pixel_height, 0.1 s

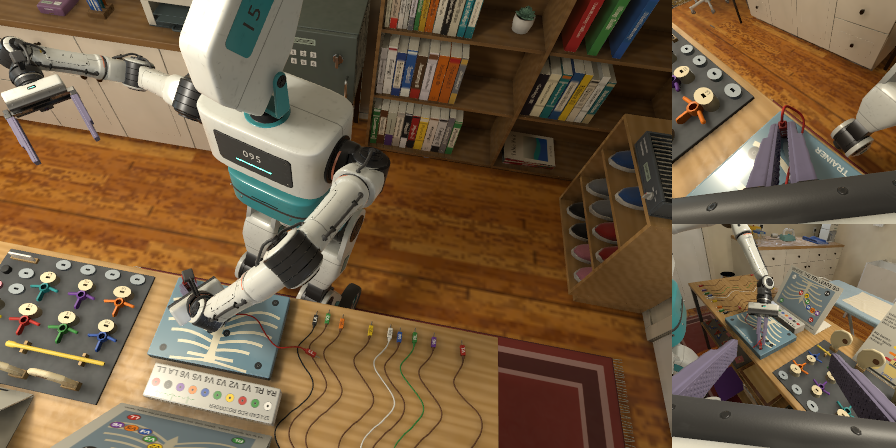R -629 792 711, 50 44 -75, -83 0 -56, 128. L -378 1088 483, -47 68 56, 77 0 64, 11. Base. Camera 1145, 2 84 53, 100 -2 0

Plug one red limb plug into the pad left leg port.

R065146353 L186286056500500501515 B500500500
